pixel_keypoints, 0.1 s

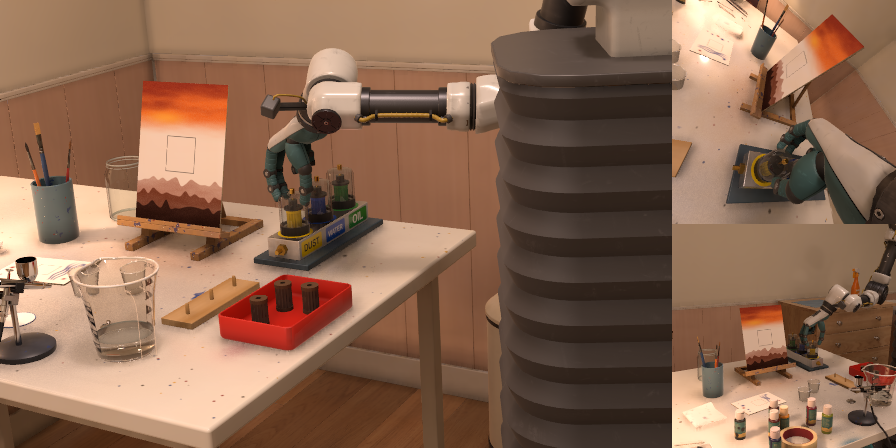R -70 -46 1781, 6 95 30, -61 -20 76, 39, tips 11 20 124, 25 73 125, 6 75 125, -10 40 63, -21 39 57. Base. Camera 1338, -6 -95 -31

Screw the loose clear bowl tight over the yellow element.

R450345500462459503450450498t508531491i497485497m499482494r500500498l500500498 B500500500
